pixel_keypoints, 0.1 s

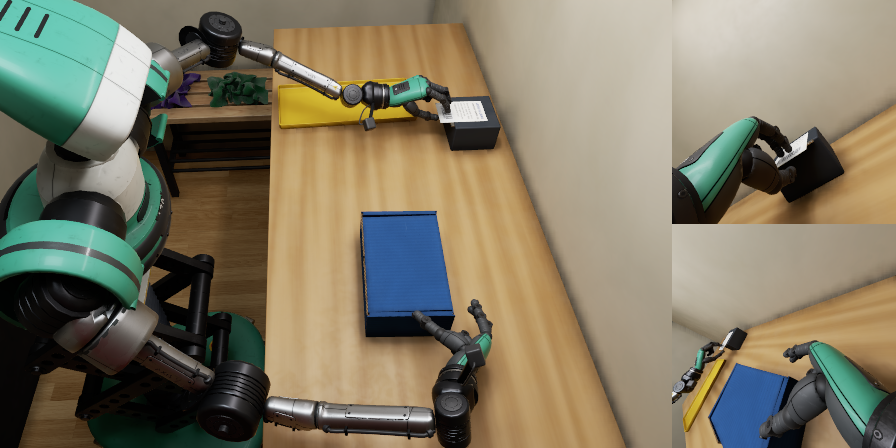R 196 156 940, -35 -55 76, 92 -6 39, 96, tips 15 -12 123, 24 106 124, 6 106 126, -10 40 66, -21 39 59. L 253 -274 1302, 76 37 53, -64 51 57, 21, tips 15 -29 124, 23 -65 125, 6 -65 125, -10 -40 66, -21 -39 60. Base. Camera 1775, 0 -63 -78

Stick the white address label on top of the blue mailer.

R648706500582636501635624499t500500500i500501500m500500500r500500500l499500500 L568295500597338499607326502t500496500i500502500m500502500r500500499l500500499 B500500500
